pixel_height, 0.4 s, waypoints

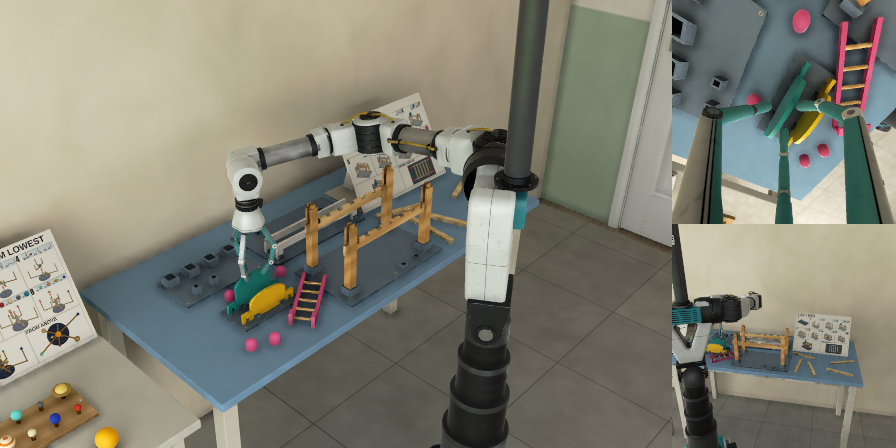R -225 1204 1728, 0 100 0, 71 0 -70, 44, tips 0 -29 200, 25 14 199, -25 14 199. Base. Camera 1296, 0 52 85, 100 0 0

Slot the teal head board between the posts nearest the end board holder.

R251275079500500500499t500500500i500500500m501500500 B500500500
